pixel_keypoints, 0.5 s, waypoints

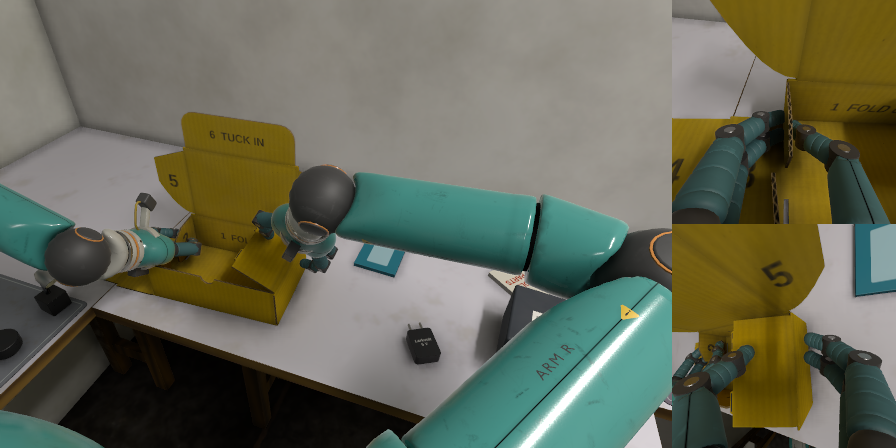R -68 35 672, -23 26 94, 86 51 8, 54, tips 0 -42 144, 12 30 147, -12 30 147. L -267 32 769, 24 -4 97, 96 19 -23, 0, tips 0 9 144, 12 -5 146, -12 -5 146. Base. Camera 537, 2 -78 -62

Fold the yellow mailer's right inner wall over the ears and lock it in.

R441552544434548553469569539t500512502i500501500m500501500 L306550515356536512344531513t500478488i500516491m500519490 B500500500
